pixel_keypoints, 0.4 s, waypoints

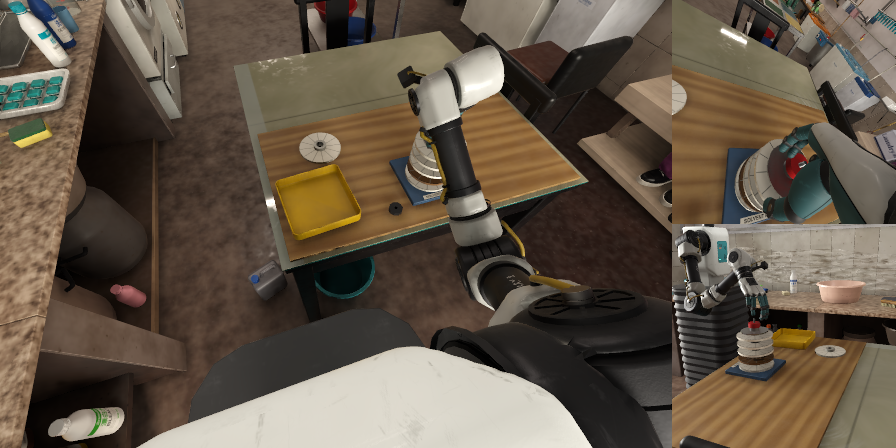R 224 -218 665, -1 52 86, 24 -83 50, 63, tips 15 8 124, 24 85 125, 6 86 126, -10 41 66, -21 39 59. Base. Camera 670, 1 -51 -86

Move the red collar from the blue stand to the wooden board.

R633275522609366518613330520t500500500i500501500m500500500r500499501l500499500 B500500500
